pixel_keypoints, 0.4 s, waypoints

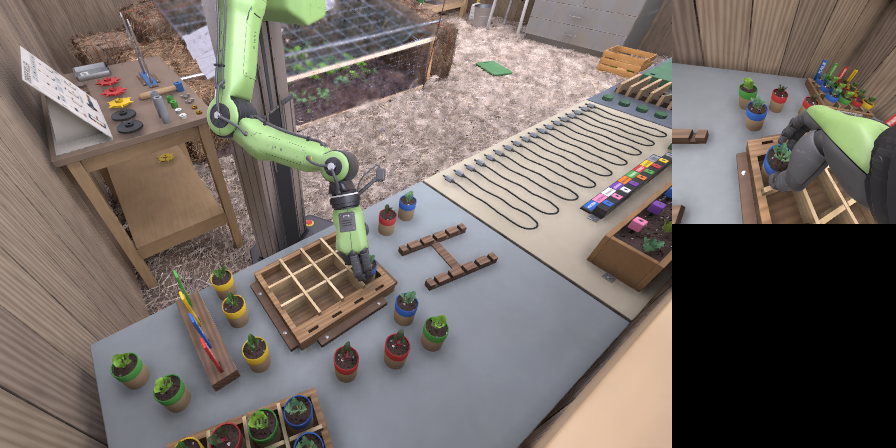R 66 88 762, 26 70 66, -7 70 -71, 46, tips 15 15 124, 24 76 126, 7 76 125, -10 43 57. Base. Camera 1485, -2 -72 -69

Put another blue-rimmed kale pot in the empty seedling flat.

R516480466530519479526565455t500490500i500512500m500512500r500498507 B500500500
